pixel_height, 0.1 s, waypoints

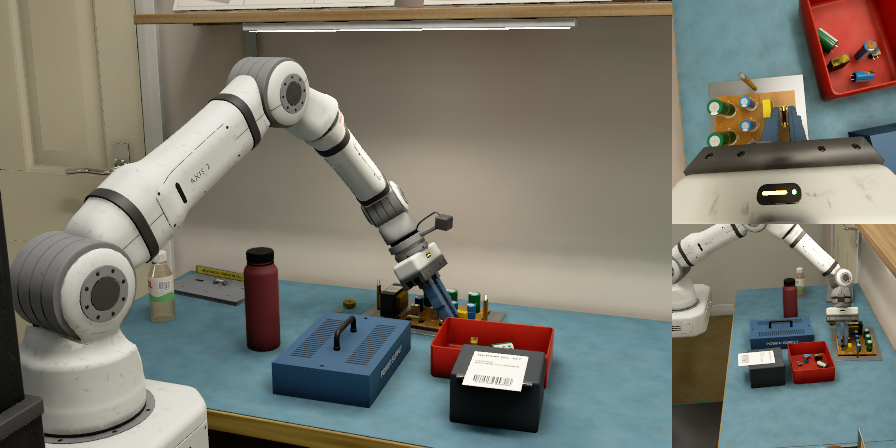R 191 510 1381, 49 84 -24, -45 1 -89, 12. Base. Camera 546, 0 24 97, 100 2 0

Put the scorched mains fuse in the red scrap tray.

R447315031501500501500
